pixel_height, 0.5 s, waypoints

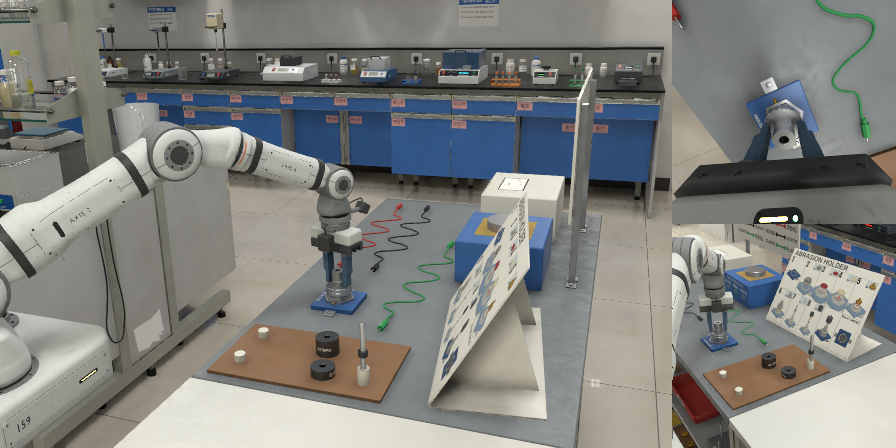R -16 615 1448, 2 100 0, 76 -1 -65, 38. Base. Camera 677, -1 32 95, 100 4 0

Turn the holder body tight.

R338277062500462500502 B500500500
